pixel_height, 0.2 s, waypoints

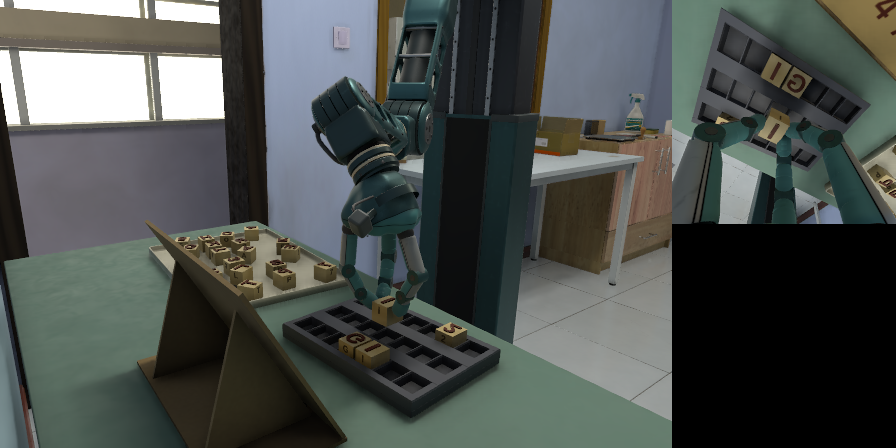R 58 260 595, 1 100 -1, -65 1 76, 19, tips 0 -33 153, 9 5 152, -9 5 153. Base. Camera 332, 0 27 96, 100 -1 0

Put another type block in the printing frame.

R378301064501500500485t500513496i493496497m506497497 B500500500
